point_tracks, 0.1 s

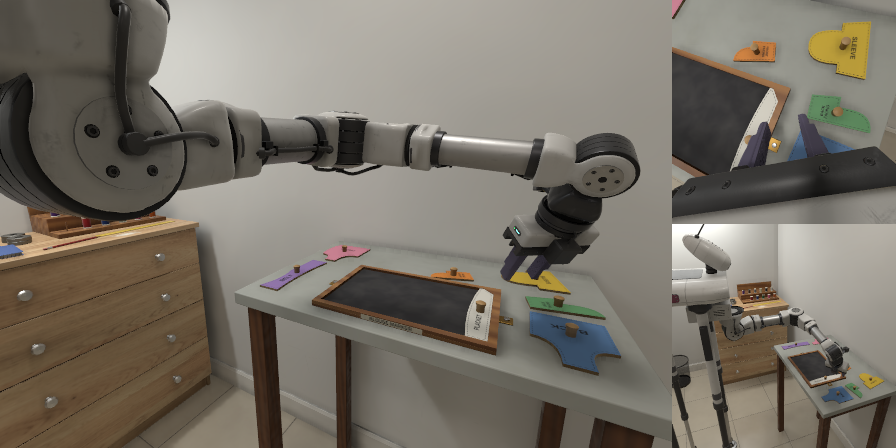R 332 85 536, -2 71 70, 100 -3 6, 40. Base. Camera 282, -1 -98 -21
0: (556.1, 222.8, 0.452)
1: (503.9, 271.2, 0.534)
2: (535.9, 270.0, 0.538)
base: (0.000, 0.000, 0.000)

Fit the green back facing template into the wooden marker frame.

0: (582.5, 221.2, 0.459)
1: (526.0, 269.9, 0.539)
2: (556.1, 267.9, 0.546)
